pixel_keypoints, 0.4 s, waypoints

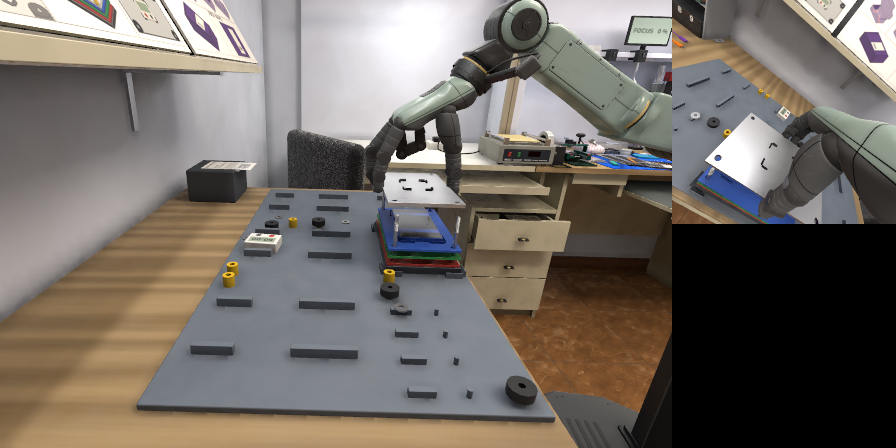R 129 -68 624, -3 94 35, -100 -3 1, 102, tips 20 -4 149, 31 117 150, 8 118 150, -14 52 67. Base. Camera 281, 3 -93 -36

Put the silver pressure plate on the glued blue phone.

R589325505614441505549438505t499531501i499483502m500484500r500500500
